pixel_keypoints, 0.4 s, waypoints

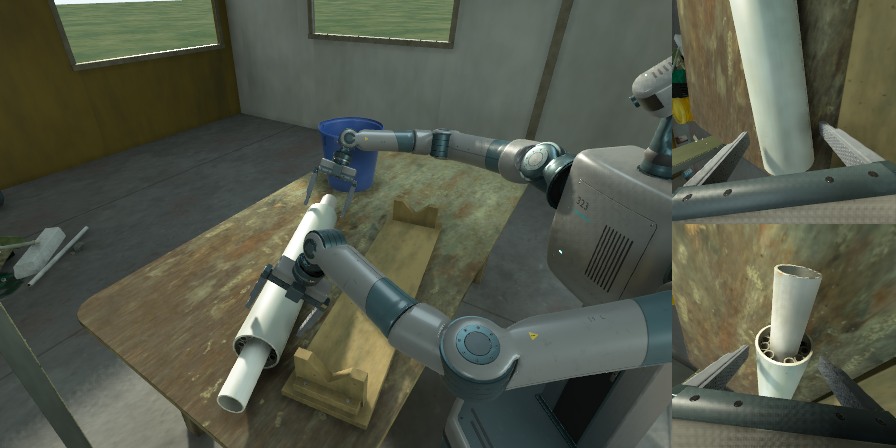R -41 -56 1344, -33 94 6, 94 34 -4, 127. L -144 222 899, -47 68 56, 85 51 10, 128. Camera 767, -1 -85 -53

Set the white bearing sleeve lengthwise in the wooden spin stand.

R494450502464486503502506503 L450613535457675532405631532
